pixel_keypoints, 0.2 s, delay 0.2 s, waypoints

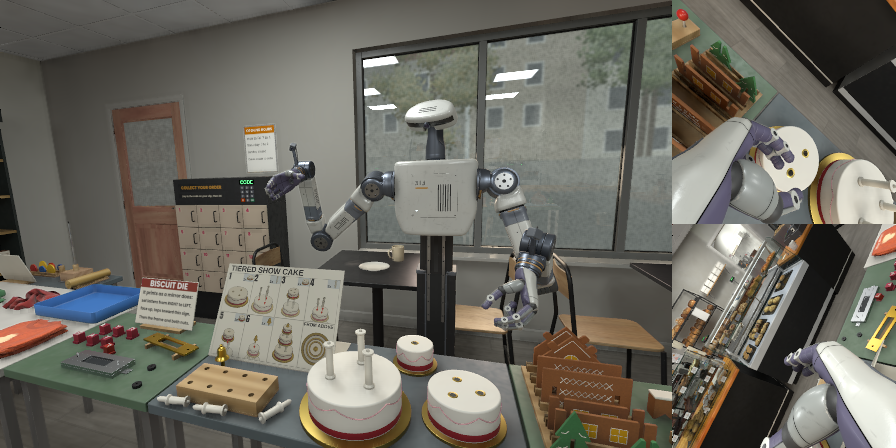R -169 -140 1166, 29 26 -92, -92 35 -19, 96, tips 15 -12 123, 21 106 124, 4 106 125, -13 107 122, -28 104 102. L 371 210 817, -87 49 8, -32 -66 68, 29, tips 15 -24 125, 24 -68 125, 7 -69 125, -10 -40 66, -21 -39 60. Base. Camera 588, -4 -99 -16

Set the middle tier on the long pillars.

R444429500 L695609546643621535655653534t500500500i500500500m500500500r500500500l500500500 B500499500
